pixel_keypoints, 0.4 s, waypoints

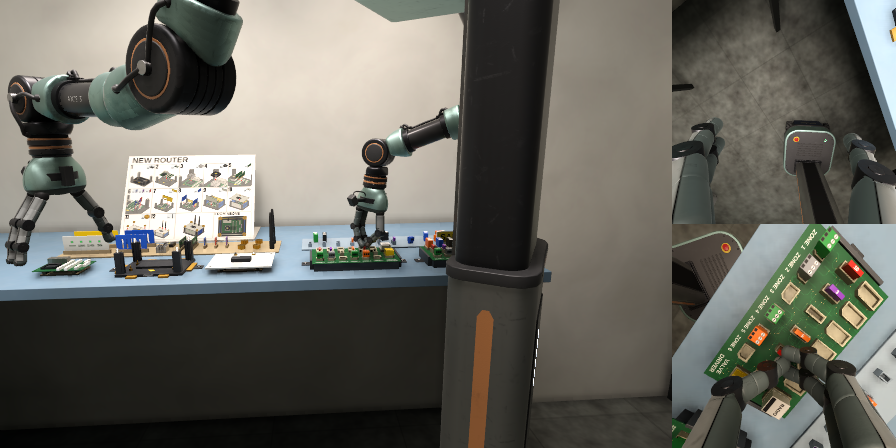R 80 50 1076, -11 97 23, -70 -24 68, 0, tips 0 -2 142, 12 6 145, -12 5 145. L -456 34 699, 1 98 22, 49 -19 85, 126, tips 0 75 145, 12 -74 147, -12 -74 147. Base. Camera 334, -1 -98 -21

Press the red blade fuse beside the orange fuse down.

R537471506535540503528535508t500500501i500497500m500499500 L221423504272515503183544503 B500500500
